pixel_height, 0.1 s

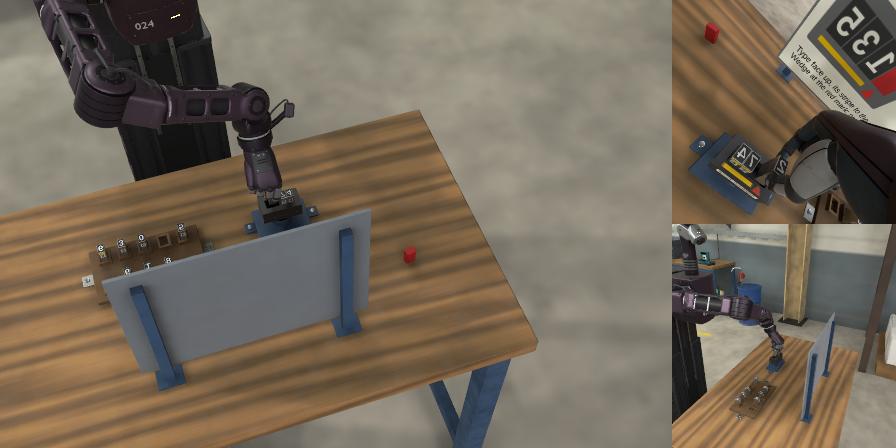R -145 1351 1032, -6 98 16, 30 17 -94, 7, tips 13 26 104, 14 53 105, 5 38 53, -8 35 47, -18 35 43. Base. Camera 1461, -1 82 58, 100 1 0

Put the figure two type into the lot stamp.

R270191111500500500493t501512496i502488496r500500500l500500500 B500500500
